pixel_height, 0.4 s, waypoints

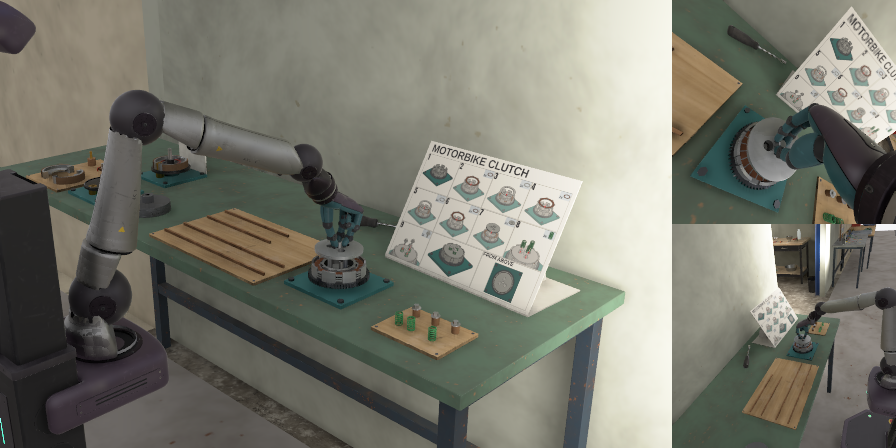R 6 687 1693, 0 100 0, 70 0 71, 4, tips 15 38 124, 24 57 125, 6 58 125, -10 42 56, -22 41 51. Base. Camera 787, 0 36 93, 100 0 0

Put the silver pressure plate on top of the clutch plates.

R337244090499497498496t500518493i498491496m500489495r500501500l501499501 B500500500
